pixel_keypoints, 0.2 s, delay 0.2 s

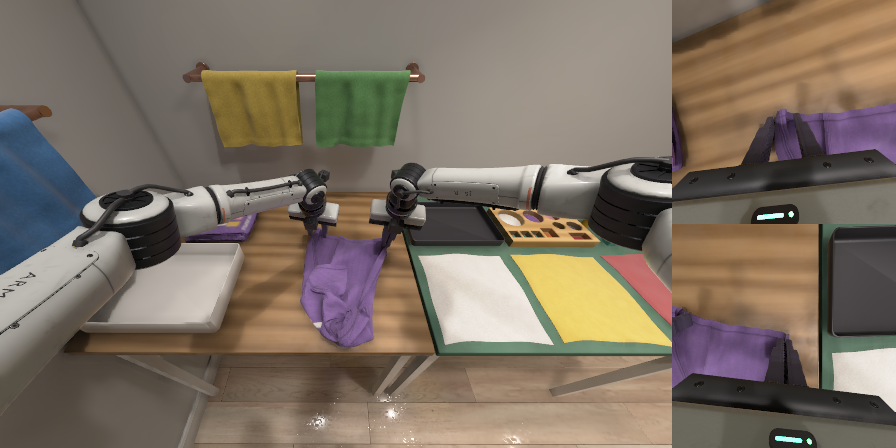R 151 53 683, 0 54 84, 98 14 -10, 3. L -59 27 734, 0 42 91, 98 17 -7, 37. Base. Head 0 45. Camera 1343, 0 -71 -71

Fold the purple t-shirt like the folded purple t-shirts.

R557492500544524501554525499 L478487499487513500474509499 B500500500
